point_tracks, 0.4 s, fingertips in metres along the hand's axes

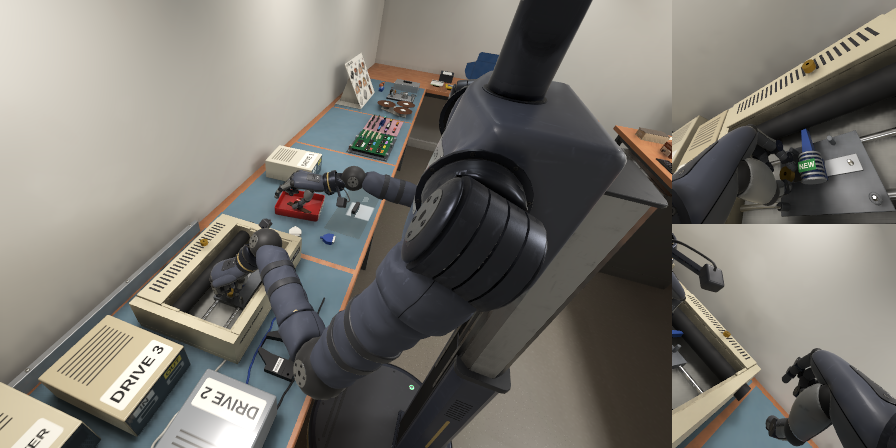R -153 -73 985, -64 52 57, -77 -48 -43, 32, tips 15 15 124, 15 79 125, 6 43 74, -10 41 66, -21 39 59. L -282 178 849, -9 76 64, 100 7 6, 0, tips 6 -34 125, 25 -52 125, 7 -45 69, -10 -41 63, -22 -41 56. Base. Camera 764, 10 -77 -63
0: (308.7, 176.5, 0.916)
1: (292.7, 203.9, 0.996)
2: (278.9, 195.4, 0.974)
3 thumb: (0.015, 0.015, 0.124)
4 index: (0.015, 0.079, 0.125)
5 middle: (0.006, 0.043, 0.074)
6 ring: (-0.010, 0.041, 0.066)
7 little: (-0.021, 0.039, 0.059)
10: (224.4, 258.0, 0.773)
11: (233.9, 289.2, 0.850)
12: (226.3, 288.8, 0.849)
13 thumb: (0.006, -0.034, 0.125)
14 index: (0.025, -0.052, 0.125)
15 middle: (0.007, -0.045, 0.069)
16 ring: (-0.010, -0.041, 0.063)
17 little: (-0.022, -0.041, 0.056)
base: (0.000, 0.000, 0.000)

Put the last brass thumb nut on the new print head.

0: (308.5, 176.6, 0.916)
1: (292.6, 204.0, 0.996)
2: (278.7, 195.5, 0.973)
6 ring: (-0.010, 0.040, 0.066)
10: (223.3, 258.5, 0.772)
11: (234.6, 289.9, 0.849)
12: (223.5, 289.2, 0.847)
13 thumb: (0.007, -0.027, 0.125)
14 index: (0.024, -0.062, 0.126)
16 ring: (-0.010, -0.041, 0.062)
